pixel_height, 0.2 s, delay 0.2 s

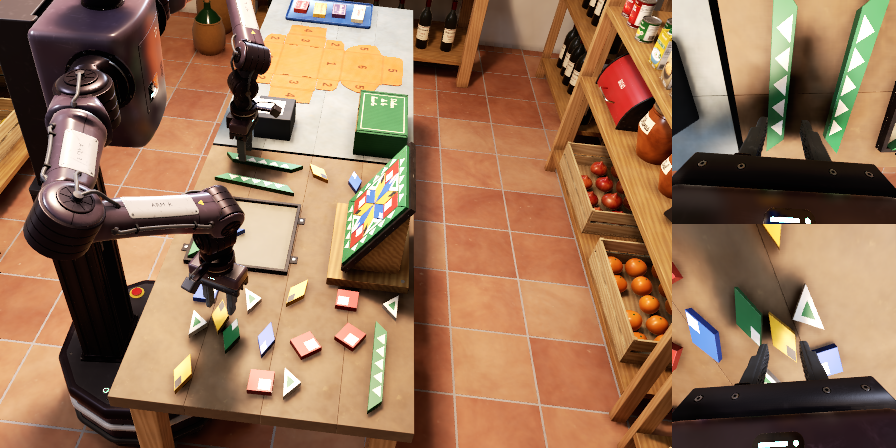R -168 1030 857, 0 100 0, -93 0 37, 40. L -176 1029 1407, 0 100 0, -20 0 -98, 43. Base. Camera 1073, 5 67 74, 100 -7 0

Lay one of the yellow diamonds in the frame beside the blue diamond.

R220306036 L244150044 B500500500
